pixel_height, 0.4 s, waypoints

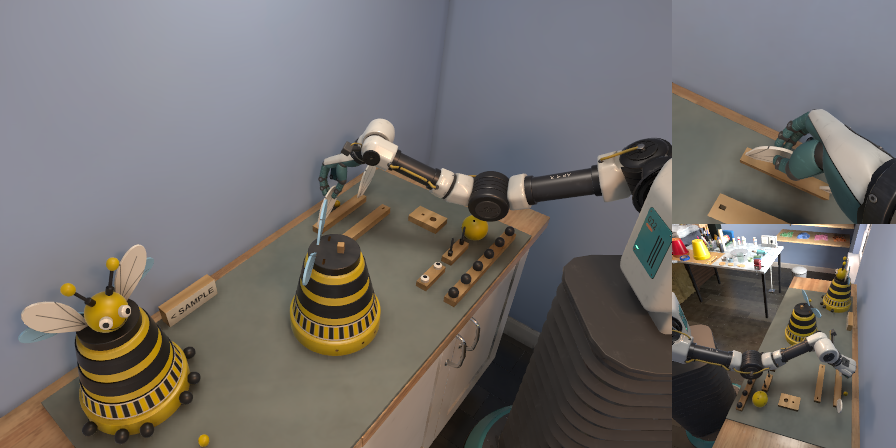R -21 809 1131, -19 96 -22, -76 0 65, 10, tips 15 34 124, 24 59 125, 6 59 125, -10 40 66, -22 39 59. Base. Camera 928, -1 63 77, 100 1 0

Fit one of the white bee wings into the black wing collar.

R330191120500499501490t500505500i500493500m500493500r500500500l500500500 B500500500
